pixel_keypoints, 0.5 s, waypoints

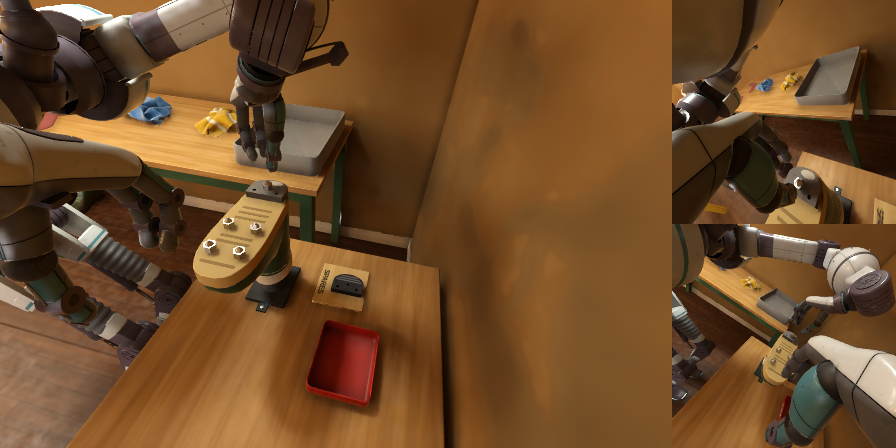R -213 42 305, -5 77 63, 23 -61 76, 76, tips 21 10 154, 30 106 155, 6 106 154. L -135 -130 580, -5 77 63, 58 54 -61, 34, tips 22 -31 153, 33 -85 155, 9 -86 155. Camera 632, 5 -77 -64

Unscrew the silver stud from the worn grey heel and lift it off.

R223397500242623494320514505t500500500i500500500m500500500 L425347570439445560425425563t500500500i500501500m500501500
